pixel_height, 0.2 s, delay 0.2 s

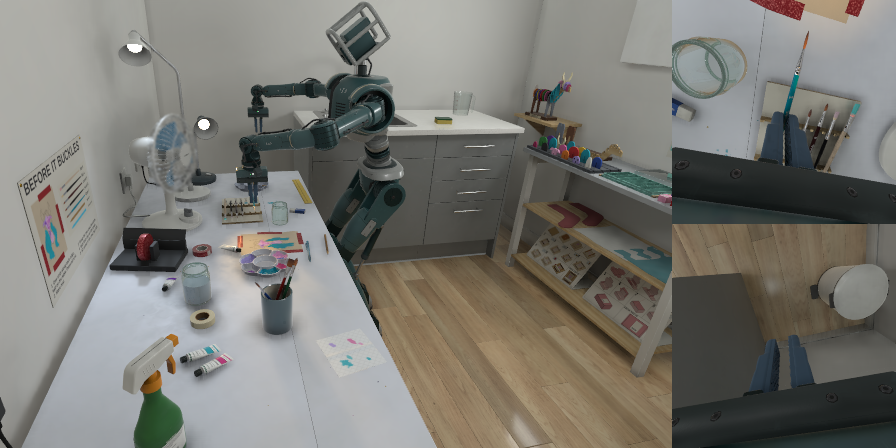R -408 536 2386, -1 100 1, -97 -1 -22, 12. L -288 598 1507, 1 100 1, -98 1 -22, 5. Base. Camera 685, 1 42 91, 100 -3 0

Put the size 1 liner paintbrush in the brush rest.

L245190091501498501495 B500500500
